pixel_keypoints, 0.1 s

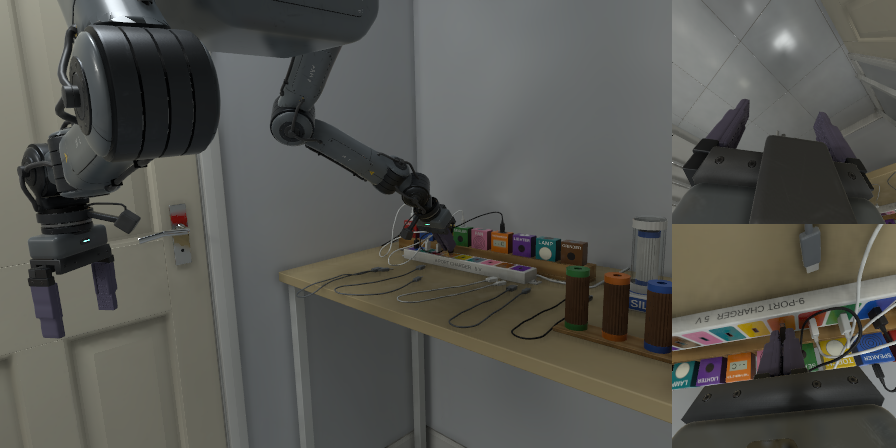R 309 57 1335, 51 69 51, -63 -10 77, 8. L -364 129 695, 6 98 18, 24 -19 95, 94. Base. Camera 375, -6 -98 -18

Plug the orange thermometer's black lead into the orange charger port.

R593490499613537500607535496 L233511498 B500500500
